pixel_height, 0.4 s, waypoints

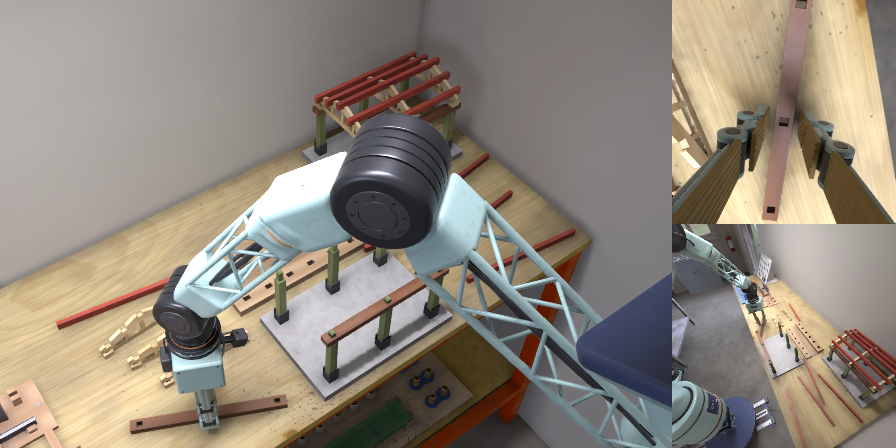R -202 1367 744, 0 100 0, 20 0 -98, 38. Base. Camera 1379, 2 75 66, 100 -3 0

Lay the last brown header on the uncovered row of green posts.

R208408010500500500462
